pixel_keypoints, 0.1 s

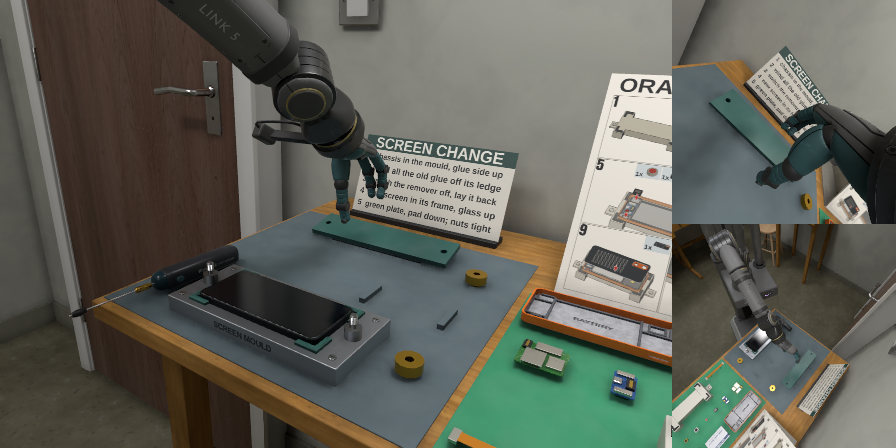R 34 -30 661, 11 88 46, 55 -44 71, 67, tips 12 -1 104, 18 79 105, 3 79 105. Base. Camera 286, 2 -94 -34

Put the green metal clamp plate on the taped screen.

R531342556522481560554440556t500500500i500500500m500500500 B500500500
